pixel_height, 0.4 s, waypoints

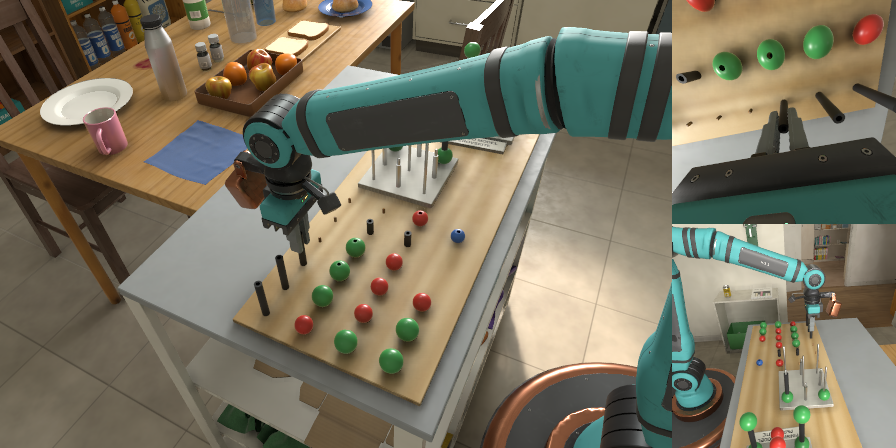R -107 623 607, 0 100 0, -48 0 -88, 12. Camera 689, -5 69 72, 100 7 0

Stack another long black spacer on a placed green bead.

R298235079500500500488
